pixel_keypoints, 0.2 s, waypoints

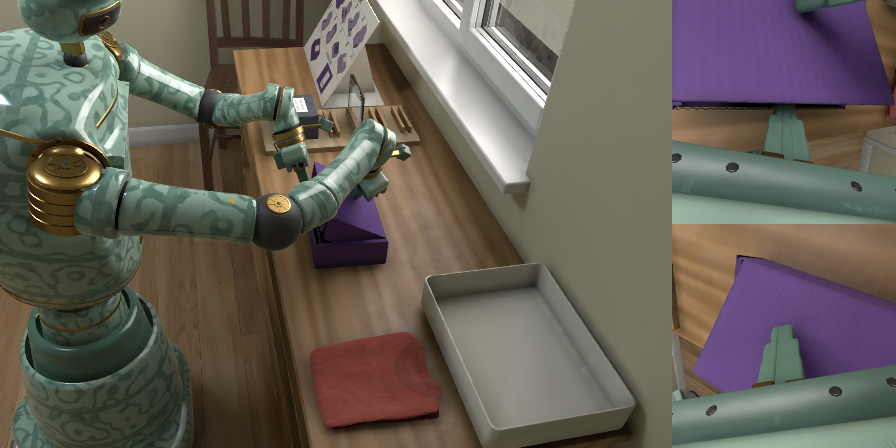R 45 -68 1362, -12 41 91, 57 78 -28, 0. L -58 -63 1360, 31 90 30, 4 30 -95, 0. Base. Camera 931, 4 -77 -64

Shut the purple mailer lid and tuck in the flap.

R526416503515450503520461503 L454386505472464502472459507 B500500500
